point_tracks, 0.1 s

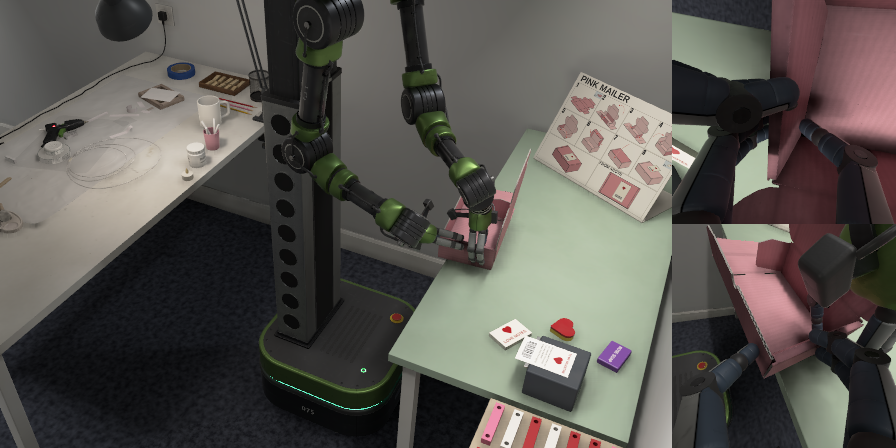R 296 41 1919, 74 20 65, 63 15 -76, 58, tips 0 -36 145, 12 35 146, -12 43 147. L 375 83 1903, 5 90 44, 39 -42 82, 24, tips 0 25 145, 12 -12 147, -12 -19 147. Base. Camera 2052, 0 -80 -60
0: (416.8, 230.0, 1.841)
1: (436.1, 236.1, 1.949)
2: (458.0, 241.1, 1.889)
3: (0.000, -0.036, 0.145)
4: (0.012, 0.035, 0.146)
5: (-0.012, 0.043, 0.147)
10: (479.8, 213.3, 1.851)
11: (479.7, 250.8, 1.921)
12: (476.0, 258.4, 1.886)
13: (0.000, 0.025, 0.145)
14: (0.012, -0.012, 0.147)
15: (-0.012, -0.019, 0.147)
base: (0.000, 0.000, 0.000)

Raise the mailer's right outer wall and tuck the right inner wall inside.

0: (417.1, 231.1, 1.842)
1: (438.1, 237.6, 1.945)
2: (455.9, 241.9, 1.897)
3: (0.000, -0.034, 0.145)
4: (0.012, 0.033, 0.146)
5: (-0.012, 0.038, 0.147)
10: (479.6, 214.0, 1.847)
11: (479.0, 252.4, 1.913)
12: (476.6, 257.5, 1.890)
13: (0.000, 0.013, 0.141)
14: (0.012, -0.004, 0.143)
15: (-0.012, -0.010, 0.144)
